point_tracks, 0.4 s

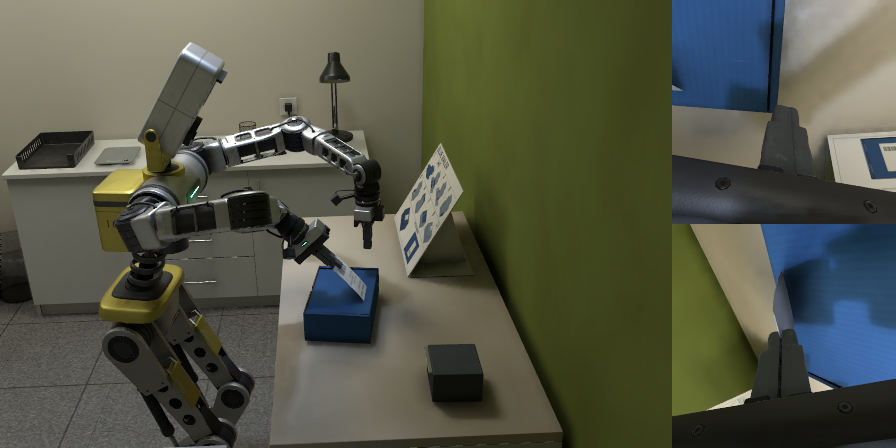R 1 104 1929, 73 62 28, -68 63 39, 0. L 86 54 2068, 3 91 41, 27 -40 87, 0. Base. Camera 1059, -3 -91 -41
0: (300.3, 234.7, 1.896)
1: (338.2, 261.4, 1.926)
2: (332.8, 266.3, 1.933)
10: (366.2, 202.4, 2.019)
11: (367.5, 241.4, 2.077)
12: (365.8, 244.5, 2.060)
base: (0.000, 0.000, 0.000)

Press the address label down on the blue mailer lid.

0: (292.7, 246.2, 1.912)
1: (330.4, 272.6, 1.941)
2: (325.1, 277.3, 1.949)
10: (364.9, 220.9, 1.945)
11: (366.5, 260.7, 2.004)
12: (364.6, 264.2, 1.986)
